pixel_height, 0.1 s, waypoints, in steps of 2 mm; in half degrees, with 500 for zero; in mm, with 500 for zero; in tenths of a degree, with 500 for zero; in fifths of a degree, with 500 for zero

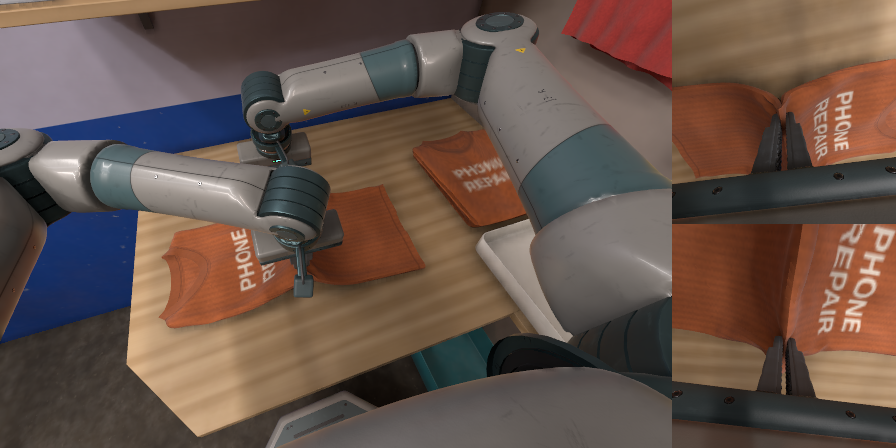R -122 500 470, -6 98 17, -96 0 -29, 6. L -69 501 297, -9 96 28, -96 0 -30, 7. Base. Head -20 52. Camera 1403, 0 79 61, 100 0 0

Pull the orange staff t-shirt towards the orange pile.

R273182474500500500499 L290249473500500500497 B500500499 E497499
